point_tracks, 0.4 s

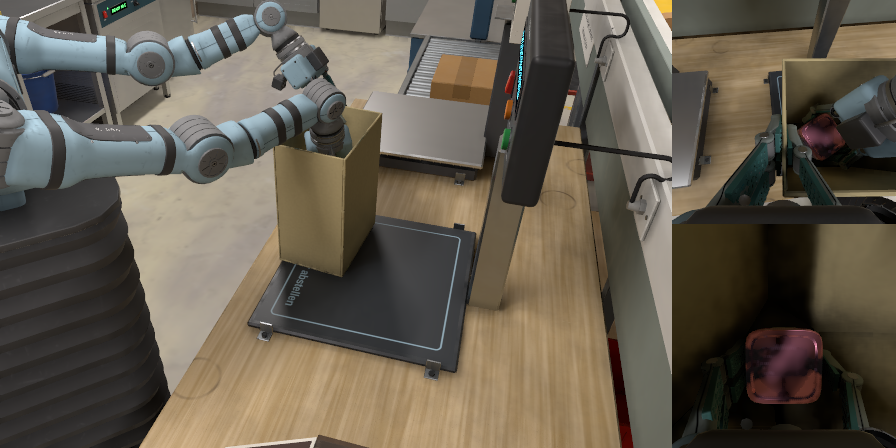R -4 -75 1171, 7 60 80, 98 -19 5, 80. L 7 -219 1166, 58 77 26, -38 54 -75, 3. Camera 775, 1 -80 -60
0: (328.0, 145.1, 1.075)
1: (308.9, 190.9, 1.169)
2: (356.8, 182.0, 1.174)
10: (303.2, 66.1, 1.135)
11: (336.2, 117.9, 1.157)
12: (340.5, 113.3, 1.174)

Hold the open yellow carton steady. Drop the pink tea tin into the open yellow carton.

0: (327.7, 145.1, 1.075)
1: (305.7, 191.4, 1.168)
2: (359.5, 181.4, 1.174)
10: (303.2, 66.2, 1.134)
11: (336.3, 117.8, 1.158)
12: (340.1, 113.8, 1.173)
